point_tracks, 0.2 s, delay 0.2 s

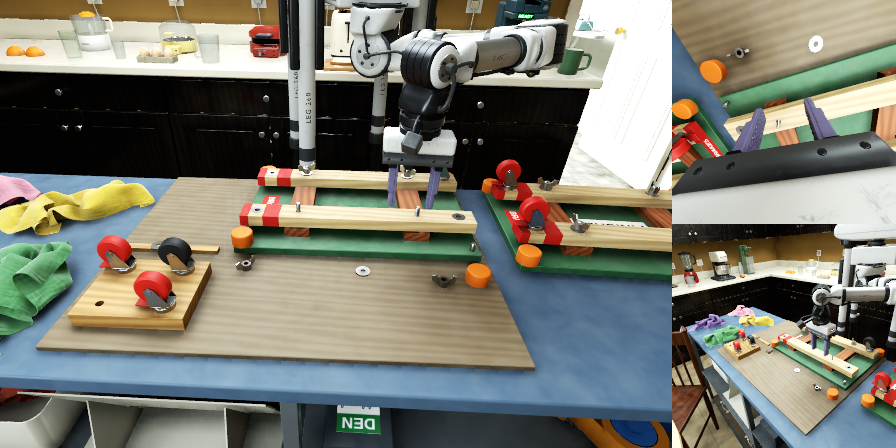R 130 -43 697, -2 84 54, -100 -7 7, 54. Base. Camera 1263, 2 -84 -54
0: (418.8, 132.0, 0.632)
1: (431.2, 199.6, 0.694)
2: (388.2, 196.9, 0.699)
base: (0.000, 0.000, 0.000)

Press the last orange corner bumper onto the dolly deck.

0: (482.2, 148.4, 0.589)
1: (490.1, 219.5, 0.649)
2: (443.4, 215.7, 0.657)
